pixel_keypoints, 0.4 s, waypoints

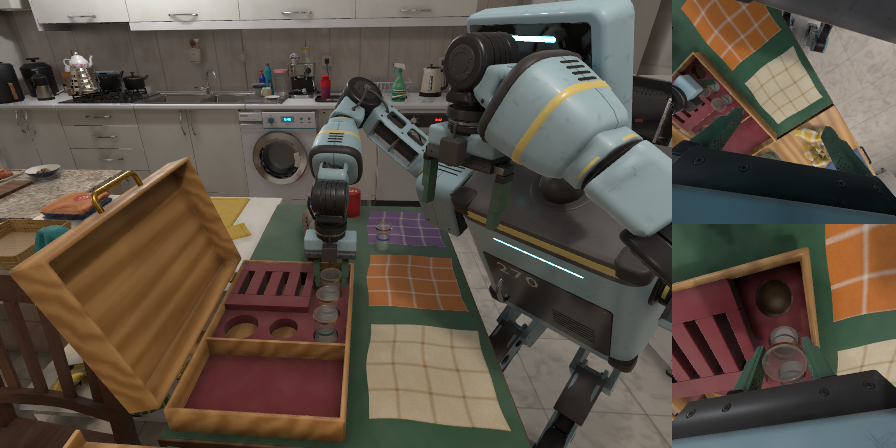R -11 130 863, 0 89 46, 100 3 -6, 48. L 192 -27 584, 1 89 46, 59 37 -72, 110. Base. Camera 1386, -1 -89 -46

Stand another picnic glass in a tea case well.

R494518502476584504513586502 L632358500 B500501500
